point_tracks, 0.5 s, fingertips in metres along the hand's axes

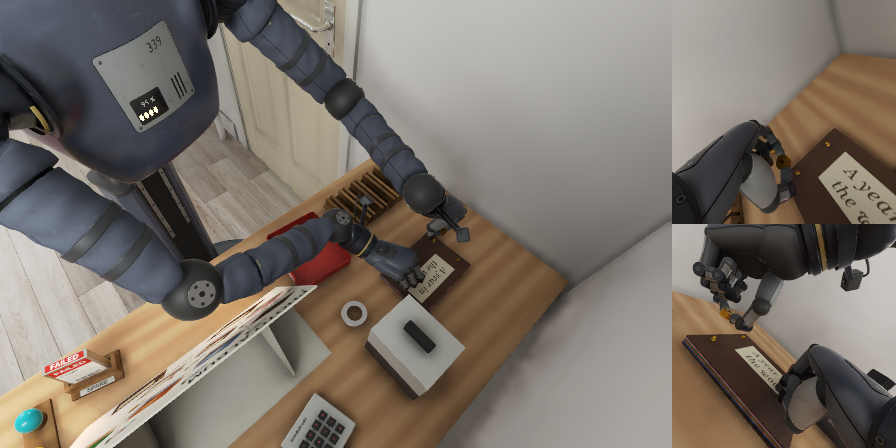R 174 126 794, 43 67 60, 80 3 -60, 0, tips 21 44 80, 17 48 125, 6 44 75, -10 40 66, -22 39 60. L 252 20 835, -3 57 82, -85 42 -32, 8, tips 17 -31 106, 18 -63 108, 6 -44 65, -10 -42 57, -22 -41 52. Base. Camera 743, 3 -57 -82
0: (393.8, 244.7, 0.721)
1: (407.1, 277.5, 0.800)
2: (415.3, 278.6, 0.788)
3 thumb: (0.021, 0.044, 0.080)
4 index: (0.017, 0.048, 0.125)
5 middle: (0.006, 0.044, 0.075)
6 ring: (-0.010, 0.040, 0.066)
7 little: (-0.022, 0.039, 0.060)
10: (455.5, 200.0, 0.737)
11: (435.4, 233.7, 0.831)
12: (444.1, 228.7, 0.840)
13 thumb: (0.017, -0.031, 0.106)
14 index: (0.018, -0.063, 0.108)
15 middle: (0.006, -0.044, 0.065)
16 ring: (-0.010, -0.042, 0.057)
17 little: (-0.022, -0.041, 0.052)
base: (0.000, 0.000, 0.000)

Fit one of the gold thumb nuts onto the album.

0: (390.9, 249.3, 0.735)
1: (404.0, 281.1, 0.814)
2: (411.9, 282.2, 0.802)
3 thumb: (0.021, 0.045, 0.080)
4 index: (0.017, 0.048, 0.124)
5 middle: (0.006, 0.044, 0.074)
10: (452.5, 202.6, 0.740)
11: (436.6, 236.3, 0.834)
12: (437.6, 229.6, 0.845)
13 thumb: (0.017, -0.032, 0.105)
14 index: (0.018, -0.059, 0.106)
15 middle: (0.006, -0.045, 0.065)
16 ring: (-0.011, -0.043, 0.057)
17 little: (-0.021, -0.041, 0.052)
